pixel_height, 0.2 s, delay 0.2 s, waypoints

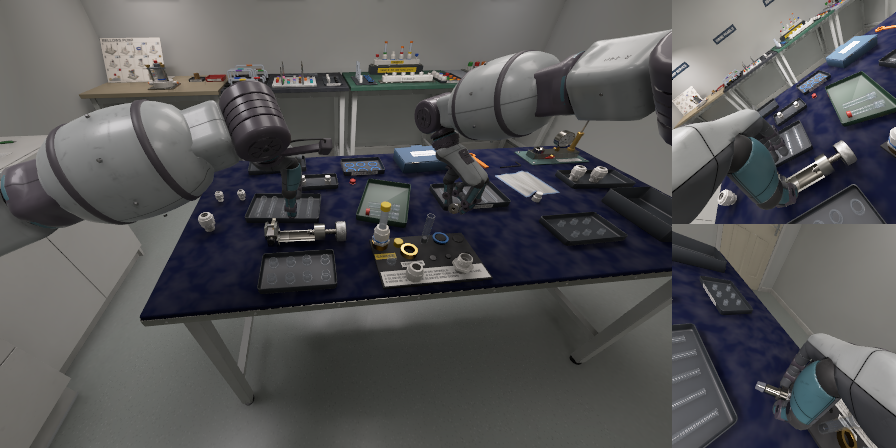R 336 430 587, 0 100 0, 59 0 -81, 11, tips 21 35 153, 23 78 155, 9 55 80. L -100 351 494, 0 100 1, 6 1 -100, 48, tips 21 -25 154, 30 -93 155, 5 -92 155. Base. Head -1 40. Camera 503, 0 65 76, 100 0 0

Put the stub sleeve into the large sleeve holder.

R461189123506483497489t504523493i504479493m500500500 L295193173500499500488t500496500i500508500m500507500 B500500500 E499500
